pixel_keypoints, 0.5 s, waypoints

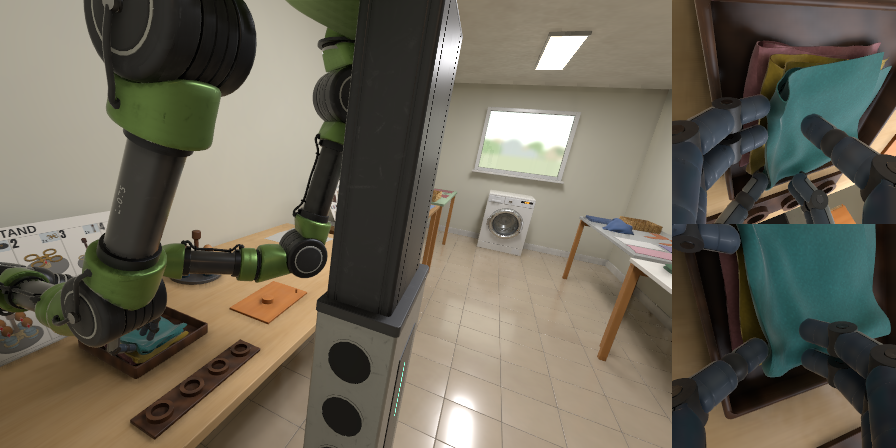R -461 271 744, -15 72 68, 47 -56 69, 22, tips 0 -20 146, 12 19 147, -12 19 147. L -543 255 771, 29 81 51, 38 -58 72, 22, tips 0 21 146, 12 -18 147, -12 -18 146. Base. Camera 1381, 11 -96 -26

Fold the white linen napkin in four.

R290615489298668490311650485t500499500i500501500m500500500 L231592471273638469260655475t500499500i500499500m500499500 B500500500
